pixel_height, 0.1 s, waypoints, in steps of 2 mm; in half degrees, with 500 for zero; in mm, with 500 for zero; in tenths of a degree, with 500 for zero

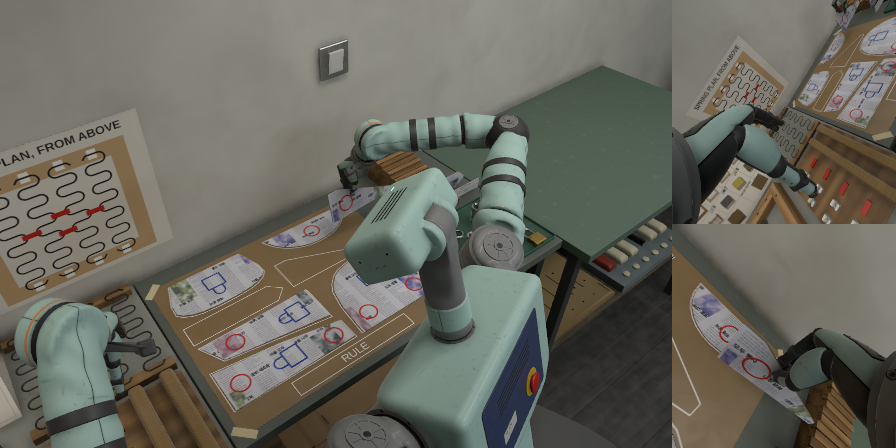R 10 876 1144, 7 99 -9, -58 11 81, 0, tips 13 33 104, 18 43 106, 3 45 105. L -327 658 480, 0 100 0, 30 0 -95, 81, tips 13 10 103, 18 -89 104, 3 -90 105. Base. Camera 1800, -2 65 76, 100 3 0

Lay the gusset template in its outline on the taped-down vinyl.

R334205456487499491501t501510496i499492496m500498499 L118359571500500500500 B500500500
